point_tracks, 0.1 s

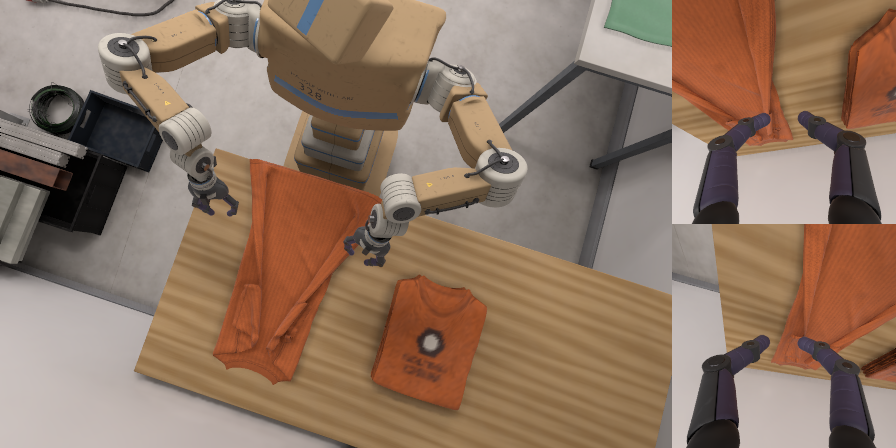R -311 -33 1002, -2 46 89, 100 5 0, 32, tips 0 -25 146, 0 24 147. L 63 87 992, -21 41 89, 84 54 -5, 32, tips 0 25 146, 0 -24 146. Base. Camera 1216, 0 -10 -99
0: (206.5, 186.2, 0.896)
1: (209.4, 210.4, 1.002)
2: (228.9, 211.4, 1.002)
3: (0.000, -0.025, 0.146)
4: (0.000, 0.024, 0.147)
10: (372.0, 239.1, 0.885)
11: (366.9, 261.0, 0.990)
12: (350.5, 250.4, 0.993)
13: (0.000, 0.025, 0.146)
14: (0.000, -0.024, 0.146)
base: (0.000, 0.000, 0.000)

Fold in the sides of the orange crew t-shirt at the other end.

0: (210.9, 180.4, 0.916)
1: (213.0, 202.7, 1.025)
2: (234.4, 203.7, 1.024)
3: (0.000, -0.029, 0.146)
4: (0.000, 0.029, 0.147)
10: (374.3, 232.7, 0.904)
11: (371.3, 253.5, 1.013)
12: (352.6, 241.6, 1.015)
13: (0.000, 0.030, 0.146)
14: (0.000, -0.029, 0.146)
